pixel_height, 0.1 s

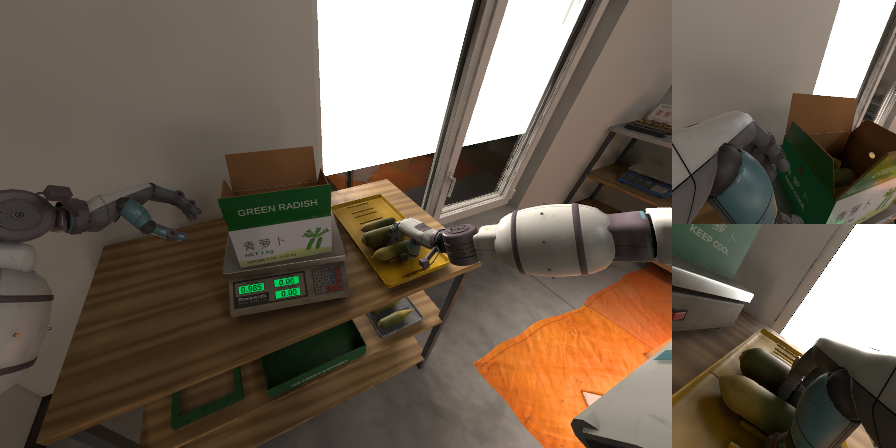R 213 614 629, -15 93 33, -40 -36 84, 45, tips 21 26 153, 30 90 155, 6 91 155. L -346 381 470, 70 70 14, 8 11 -99, 57, tips 21 -19 153, 30 -96 155, 6 -96 154. Base. Head -24 39. Camera 651, 0 63 77, 100 0 0

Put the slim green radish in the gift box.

R398246034501500500494t500500499i500493500m500493500 L185221270500500500501t499500501i500500499m500500500 B500500500 E501499
